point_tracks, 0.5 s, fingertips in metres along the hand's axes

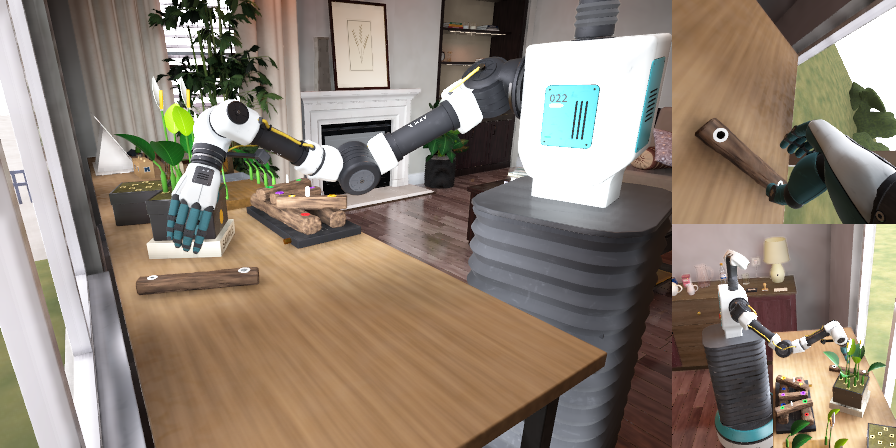R -270 26 795, -31 89 33, 16 39 -91, 56, tips 15 12 124, 21 82 126, 4 82 126, -12 82 122, -28 85 110. Base. Camera 383, -2 -95 -32
0: (208.6, 179.2, 0.755)
1: (198.3, 228.8, 0.829)
2: (192.6, 245.3, 0.761)
3 thumb: (0.015, 0.012, 0.124)
4 index: (0.021, 0.082, 0.126)
5 middle: (0.004, 0.082, 0.126)
6 ring: (-0.012, 0.082, 0.122)
7 little: (-0.028, 0.085, 0.110)
base: (0.000, 0.000, 0.000)

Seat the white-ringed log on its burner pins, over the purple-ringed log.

0: (207.5, 181.1, 0.756)
1: (197.1, 230.1, 0.830)
2: (190.6, 246.9, 0.762)
3 thumb: (0.015, 0.011, 0.124)
7 little: (-0.027, 0.085, 0.110)
